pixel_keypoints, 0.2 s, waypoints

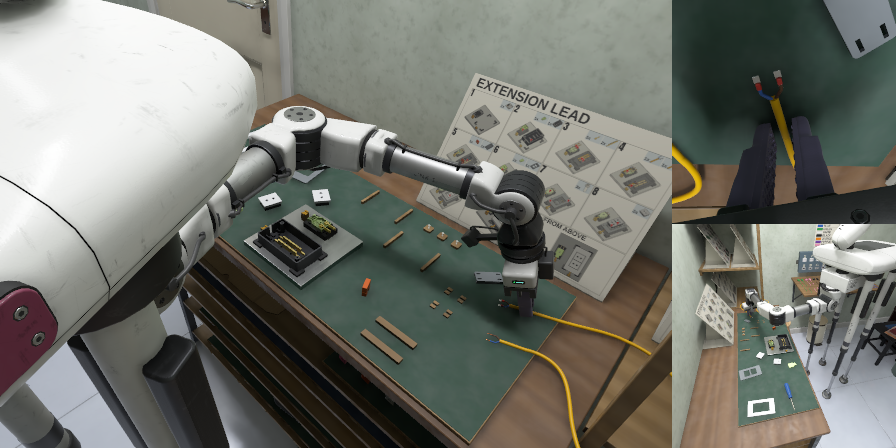R 331 142 783, 28 80 52, 40 -60 70, 14. Base. Camera 636, 2 -76 -65

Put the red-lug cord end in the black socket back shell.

R683542502687631501689611501 B500500500
